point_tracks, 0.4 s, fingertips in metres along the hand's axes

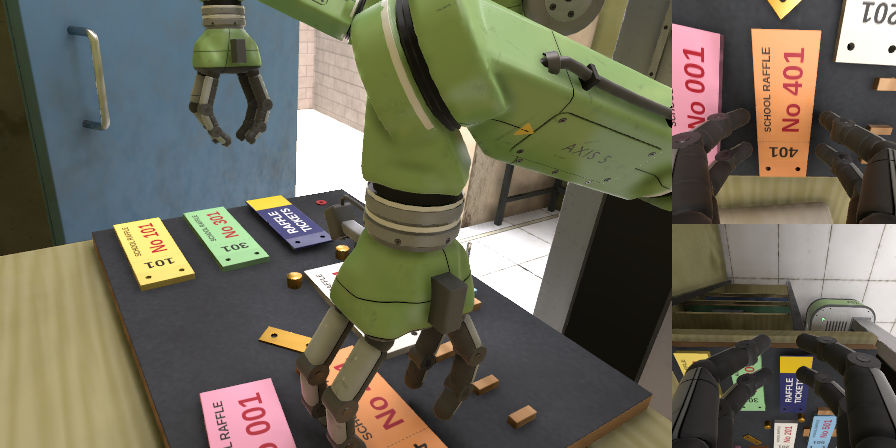R -155 -136 772, 2 95 32, 83 -19 52, 23, tips 18 -20 147, 18 20 147, -18 20 147, -18 -20 147. L 39 138 386, -5 90 43, 86 -18 48, 65, tips 18 41 147, 18 -40 147, -18 -40 147, -18 41 147. Base. Camera 1235, 6 -90 -43
0: (225.5, 49.2, 0.733)
1: (218.9, 134.5, 0.761)
2: (245.6, 131.6, 0.783)
3 thumb: (0.018, -0.020, 0.147)
4 index: (0.018, 0.020, 0.147)
5 middle: (-0.018, 0.020, 0.147)
6 ring: (-0.018, -0.020, 0.147)
10: (404.0, 268.8, 0.334)
11: (429.7, 386.7, 0.406)
12: (338.6, 426.4, 0.365)
13 thumb: (0.018, 0.041, 0.147)
14 index: (0.018, -0.040, 0.147)
15 middle: (-0.018, -0.040, 0.147)
16 ring: (-0.018, 0.041, 0.147)
base: (0.000, 0.000, 0.000)

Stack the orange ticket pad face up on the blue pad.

0: (225.3, 49.3, 0.733)
1: (218.8, 134.5, 0.761)
2: (245.5, 131.6, 0.783)
10: (402.3, 284.3, 0.340)
11: (426.2, 398.4, 0.411)
12: (339.8, 437.2, 0.372)
13 thumb: (0.018, 0.038, 0.147)
14 index: (0.018, -0.037, 0.147)
15 middle: (-0.018, -0.037, 0.147)
16 ring: (-0.018, 0.038, 0.147)
